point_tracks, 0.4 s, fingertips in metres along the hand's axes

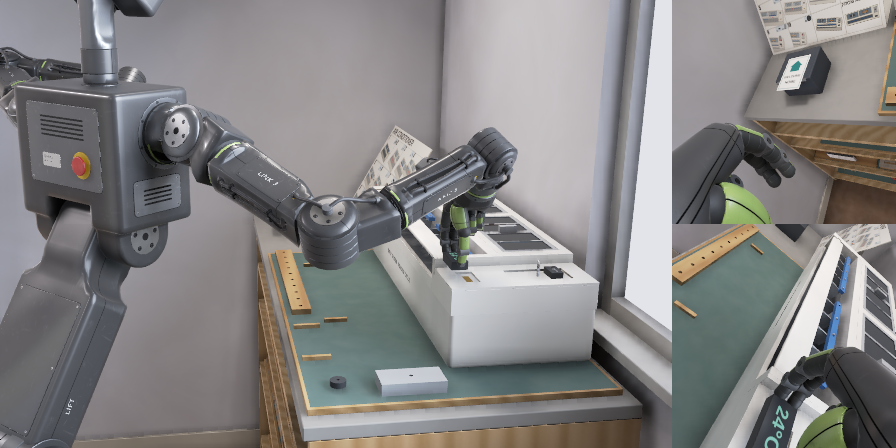R 210 51 1476, -2 97 25, -15 -25 96, 50, tips 15 15 124, 23 80 125, 6 80 125, -10 41 57, -22 42 51. L -391 -143 2008, -1 96 27, -60 21 -77, 47, tips 15 -16 125, 24 -78 126, 6 -78 126, -10 -40 66, -21 -39 59. Base. Camera 639, 1 -97 -26
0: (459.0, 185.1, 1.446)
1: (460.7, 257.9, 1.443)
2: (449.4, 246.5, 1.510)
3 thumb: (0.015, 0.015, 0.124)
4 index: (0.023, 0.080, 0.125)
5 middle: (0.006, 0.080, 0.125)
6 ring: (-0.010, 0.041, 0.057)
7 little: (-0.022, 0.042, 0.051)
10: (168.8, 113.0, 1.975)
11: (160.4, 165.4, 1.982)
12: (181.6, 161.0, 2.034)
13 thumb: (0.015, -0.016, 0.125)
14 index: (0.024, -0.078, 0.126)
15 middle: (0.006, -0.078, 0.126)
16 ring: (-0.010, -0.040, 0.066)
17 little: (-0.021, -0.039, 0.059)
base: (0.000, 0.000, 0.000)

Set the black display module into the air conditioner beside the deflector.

0: (471.9, 193.2, 1.451)
1: (473.0, 264.6, 1.454)
2: (463.6, 255.3, 1.507)
3 thumb: (0.017, 0.036, 0.120)
4 index: (0.022, 0.069, 0.123)
5 middle: (0.006, 0.070, 0.123)
6 ring: (-0.011, 0.043, 0.056)
7 little: (-0.021, 0.041, 0.051)
10: (168.9, 113.0, 1.976)
11: (160.5, 165.4, 1.982)
12: (181.7, 161.0, 2.034)
13 thumb: (0.015, -0.015, 0.125)
14 index: (0.024, -0.079, 0.126)
15 middle: (0.006, -0.079, 0.126)
16 ring: (-0.010, -0.041, 0.066)
